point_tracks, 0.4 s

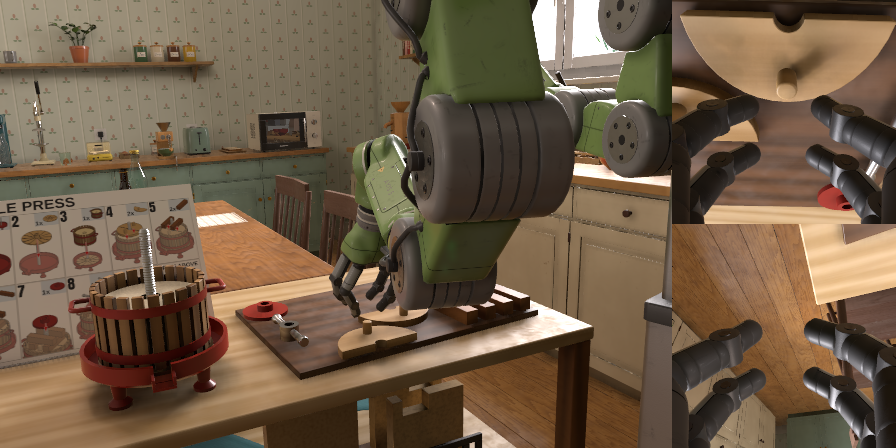R 342 -150 1294, -3 81 59, -99 6 -14, 26, tips 19 -21 146, 18 21 146, -18 21 147, -18 -21 146. L 48 132 983, -9 89 45, -89 13 -44, 32, tips 19 24 147, 18 -24 146, -18 -24 147, -18 24 147. Base. Camera 413, -4 -98 -21
0: (496.1, 107.6, 1.224)
1: (495.5, 156.3, 1.297)
2: (476.2, 157.3, 1.291)
3: (0.019, -0.021, 0.146)
4: (0.018, 0.021, 0.146)
5: (-0.018, 0.021, 0.147)
6: (-0.018, -0.021, 0.146)
10: (371.1, 238.7, 0.929)
11: (349.4, 302.7, 0.972)
12: (375.7, 297.0, 0.995)
13: (0.019, 0.024, 0.147)
14: (0.018, -0.024, 0.146)
15: (-0.018, -0.024, 0.147)
16: (-0.018, 0.024, 0.147)
base: (0.000, 0.000, 0.000)

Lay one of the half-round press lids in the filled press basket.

0: (496.1, 107.6, 1.223)
1: (495.6, 156.2, 1.297)
2: (476.2, 157.3, 1.291)
3: (0.019, -0.021, 0.147)
4: (0.018, 0.022, 0.147)
10: (369.2, 249.1, 0.935)
11: (347.6, 312.4, 0.977)
12: (374.0, 306.4, 1.000)
16: (-0.018, 0.023, 0.147)
